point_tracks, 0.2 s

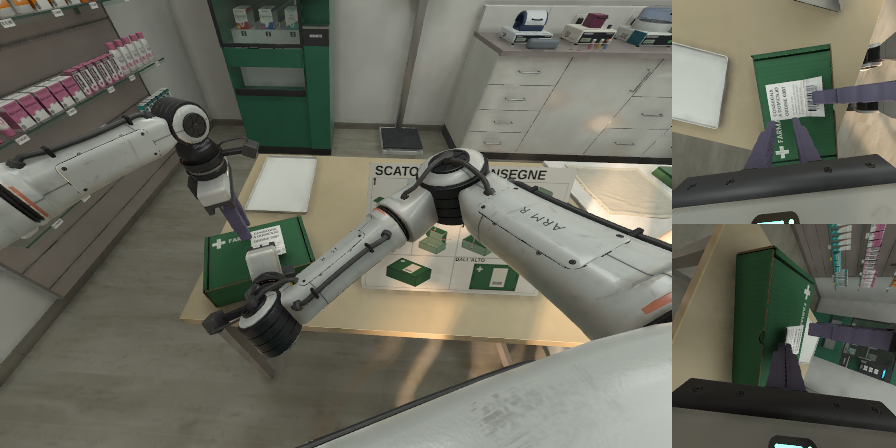R -150 73 553, -27 -20 94, -18 -95 -25, 0. L -213 11 571, 9 65 76, 32 70 -64, 31. Base. Head -17 48. Camera 1359, 0 -67 -74
0: (269.0, 277.2, 0.440)
1: (269.4, 259.4, 0.556)
2: (267.2, 251.2, 0.551)
10: (220.5, 188.6, 0.480)
11: (244.2, 235.6, 0.555)
12: (242.3, 219.9, 0.587)
base: (0.000, 0.000, 0.000)
head: (-0.295, 0.838)

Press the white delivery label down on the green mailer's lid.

0: (269.5, 277.5, 0.441)
1: (269.9, 260.0, 0.557)
2: (267.7, 251.8, 0.552)
10: (242.2, 192.4, 0.500)
11: (262.4, 237.2, 0.575)
12: (259.6, 221.9, 0.607)
head: (-0.293, 0.836)
